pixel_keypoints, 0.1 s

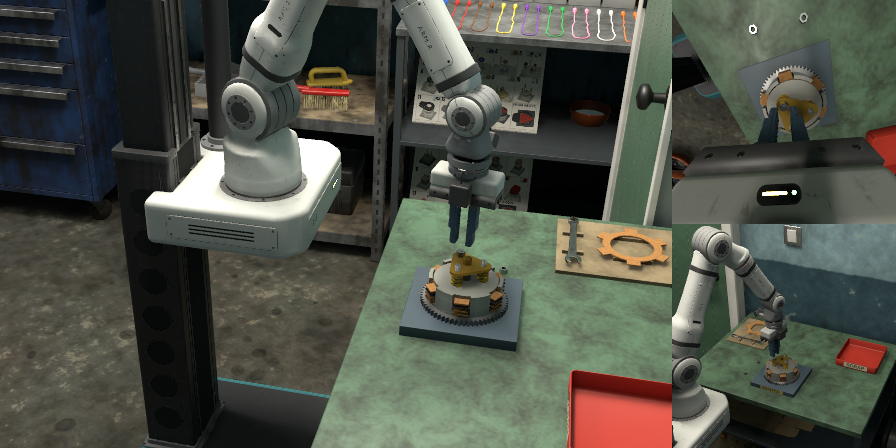R 210 20 1513, -1 87 49, 91 22 -37, 16. Base. Camera 890, 1 -87 -49

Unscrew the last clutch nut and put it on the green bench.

R629429504614521504634528504 B500500500
